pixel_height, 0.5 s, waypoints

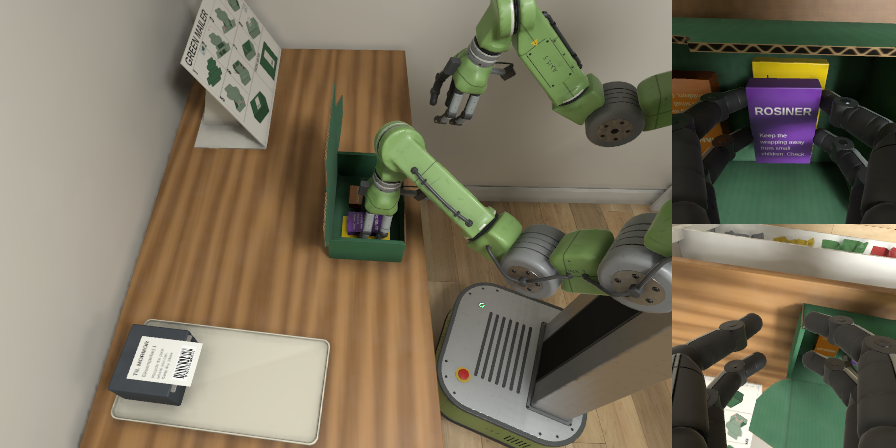R 235 664 736, -24 96 10, 10 13 -99, 32, tips 19 -24 146, 18 24 147, -18 24 146, -18 -24 146. L 81 835 556, -13 99 1, -7 0 -100, 50, tips 19 32 146, 18 -34 146, -18 -33 146, -18 33 147. Base. Camera 867, 0 83 55, 100 0 0

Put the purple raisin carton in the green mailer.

R443109203500500500501t500500500i500500500m500500500r500500500 L371222031500500500517t500508500i500492500m500492500r500508500 B500500500
